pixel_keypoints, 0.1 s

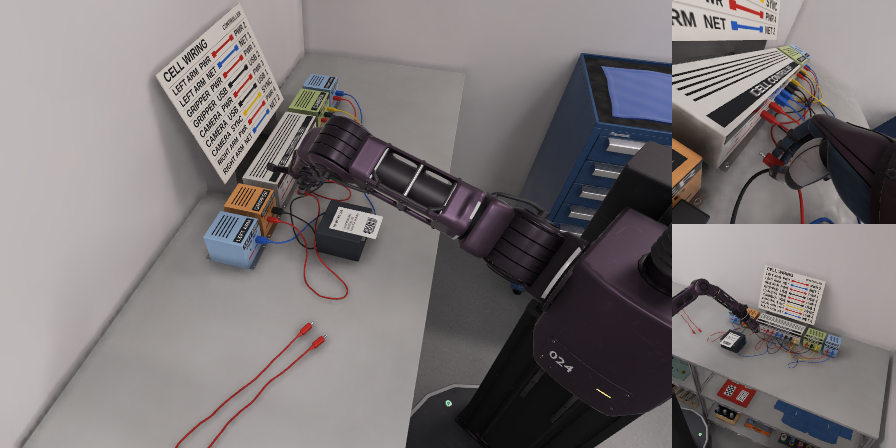R -83 -89 1135, -17 63 75, 28 -70 65, 7, tips 13 28 104, 20 48 106, 6 47 105, -8 34 48, -18 34 44. Base. Camera 831, 0 -68 -73

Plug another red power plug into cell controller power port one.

R474398500466453502469446498t501513496i499494498m499494497r500500501l500500500 B500500500
